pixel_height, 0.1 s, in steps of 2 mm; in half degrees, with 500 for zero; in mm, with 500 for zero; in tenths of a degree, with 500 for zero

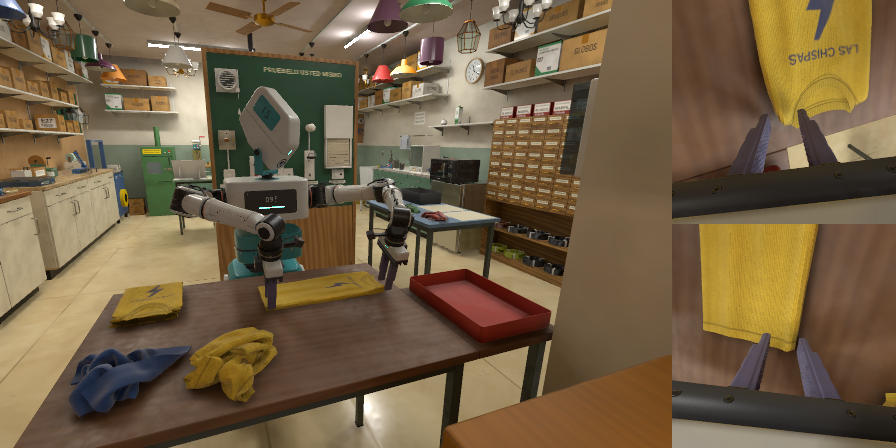R -199 467 935, -10 95 29, 32 30 -90, 40. L 172 467 1069, -10 95 29, -32 -30 90, 40. Base. Camera 1306, 0 24 97, 100 0 0

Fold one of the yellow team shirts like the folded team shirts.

R269294426497500499505 L384277426497500499505
